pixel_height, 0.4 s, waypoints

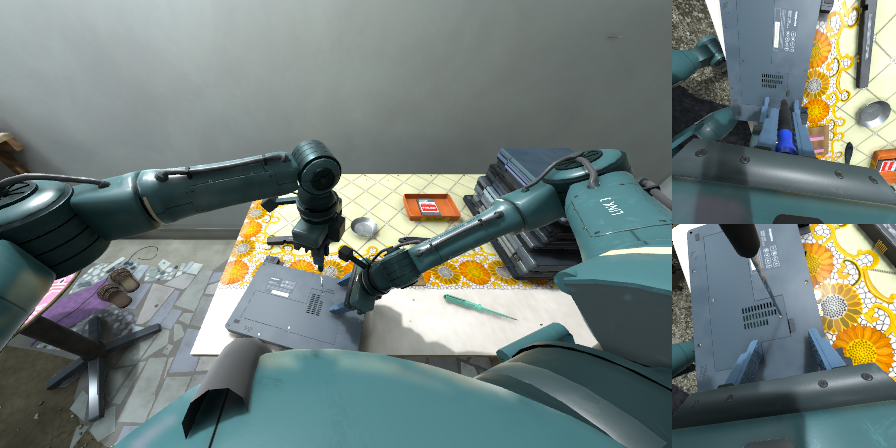R 7 533 279, -55 82 16, 26 -2 97, 66. L -31 381 291, 0 100 1, 38 0 93, 17. Base. Head -20 45. Camera 573, 0 71 71, 100 0 0

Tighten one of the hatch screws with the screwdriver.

R338295037500500500501 L319256187499615500483 B500500500
